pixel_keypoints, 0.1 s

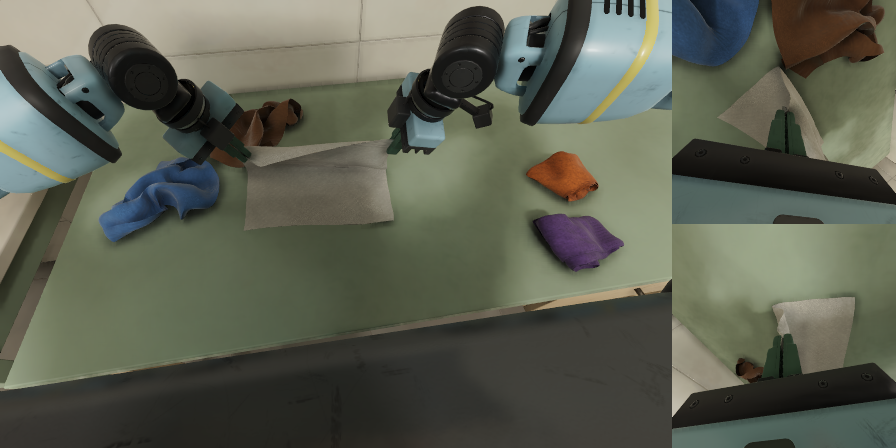R 109 -147 519, -21 24 95, 4 97 -24, 2. L -176 -132 514, 28 23 93, 62 -78 1, 2. Base. Head -8 58. Camera 1279, 0 -53 -85

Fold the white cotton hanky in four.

R590349500556391502557403507 L357357510409402508404412509 B500500500 E500500
